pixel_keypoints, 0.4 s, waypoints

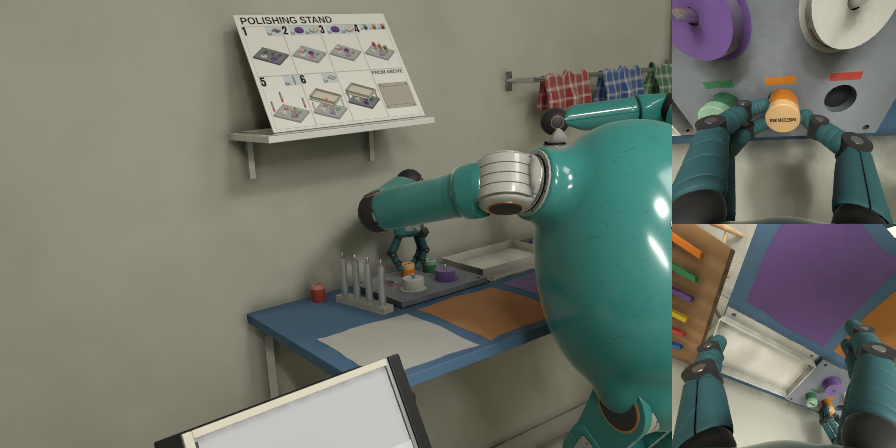R 587 -39 1758, 7 98 21, -39 22 -89, 126, tips 0 -75 146, 12 74 147, -12 74 147. L 197 112 1804, 2 94 33, -90 16 -41, 30, tips 0 24 145, 12 -23 147, -12 -23 146. Base. Camera 558, -7 -97 -21

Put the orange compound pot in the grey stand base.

R716411500 L571502501565564502576561499t500498499i500503499m500503499 B500500500
